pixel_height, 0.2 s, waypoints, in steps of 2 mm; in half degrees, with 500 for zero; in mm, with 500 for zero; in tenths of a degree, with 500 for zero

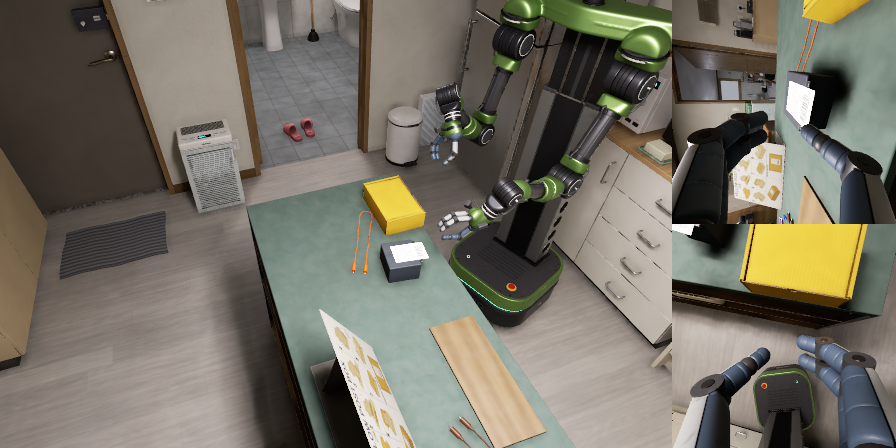R 379 1029 1427, -26 93 -26, -58 6 81, 29, tips 0 -24 146, 12 22 146, -12 23 147. L 343 1080 1085, -93 31 -19, 30 95 6, 36, tips 0 27 145, 12 -26 146, -12 -26 147. Base. Camera 2064, -1 69 72, 100 2 0

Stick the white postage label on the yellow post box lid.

R440158518500500500501t500500500i500500500m500500500 L443232491501499500501t500500501i500500500m500500499 B500500500
